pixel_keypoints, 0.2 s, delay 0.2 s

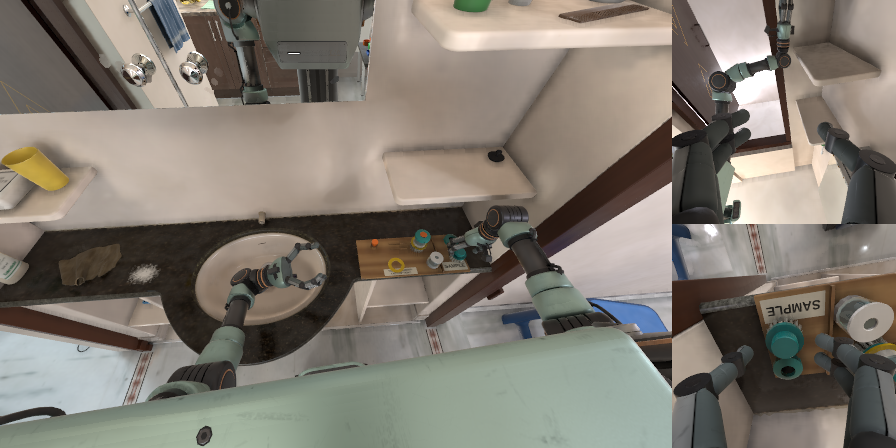R 453 92 831, 0 46 89, -100 -2 2, 68, tips 0 -43 146, 12 42 146, -12 42 146. L -54 104 653, 92 -32 -23, -20 -88 43, 75, tips 0 46 146, 12 -45 147, -12 -45 147. Base. Camera 1604, 0 -58 -82

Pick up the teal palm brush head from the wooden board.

R639522537635542532608541533t500500500i500500500m500500500 L443572500477529503483581498t500500500i500500500m500500500 B500500500
